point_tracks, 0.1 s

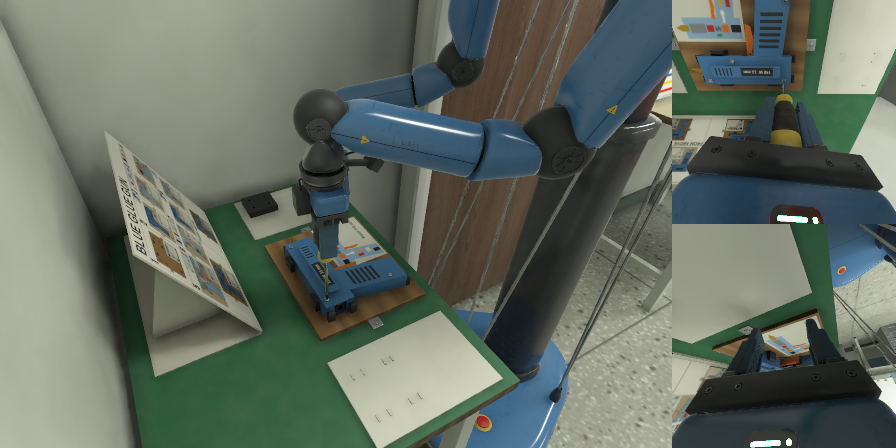R -10 -50 1036, 11 98 15, 98 -13 14, 60. L -18 33 714, 1 78 62, 30 59 -75, 30. Base. Camera 1432, -1 -78 -62
0: (325.1, 152.2, 1.017)
1: (314.3, 204.4, 1.030)
2: (346.9, 200.3, 1.041)
10: (322.2, 181.7, 0.639)
11: (328.6, 252.2, 0.695)
12: (320.1, 233.5, 0.732)
base: (0.000, 0.000, 0.000)

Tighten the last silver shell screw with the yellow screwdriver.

0: (324.9, 152.4, 1.017)
1: (314.1, 204.5, 1.030)
2: (346.6, 200.4, 1.041)
10: (322.2, 183.6, 0.641)
11: (322.8, 248.1, 0.708)
12: (325.5, 240.3, 0.723)
